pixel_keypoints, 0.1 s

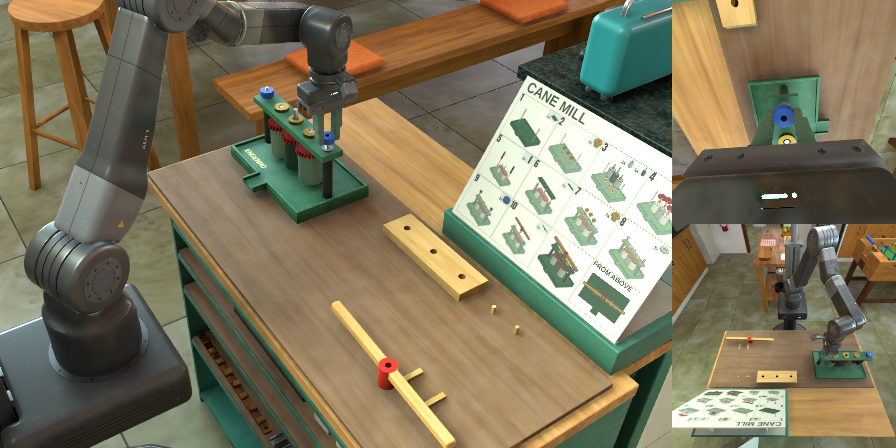R -17 -176 1542, -1 78 63, -84 34 -43, 27. Base. Camera 1019, 1 -78 -63

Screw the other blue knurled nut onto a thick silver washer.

R491288501495366497487370504 B500500500
